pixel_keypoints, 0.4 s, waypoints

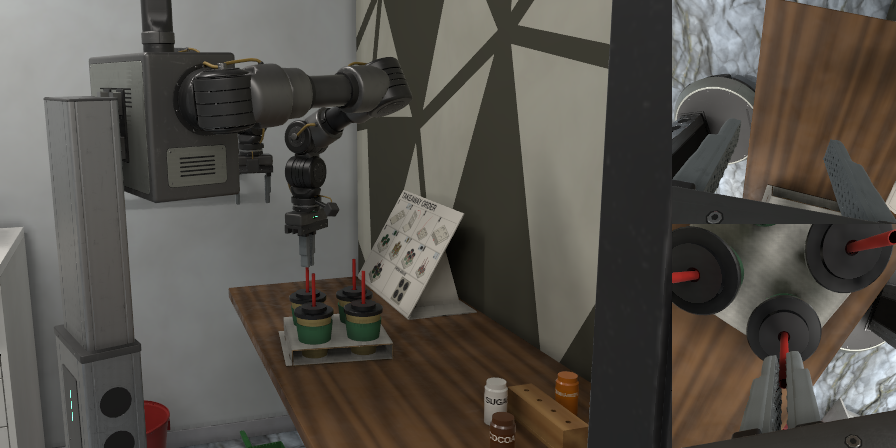R -67 86 1741, 1 98 19, -53 17 -83, 6. L -227 -68 2037, 1 98 20, 98 -5 21, 70. Base. Camera 614, -1 -98 -20

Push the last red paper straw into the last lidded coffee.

R470487501473561499468563503 L415396500433460500400463500 B500500500
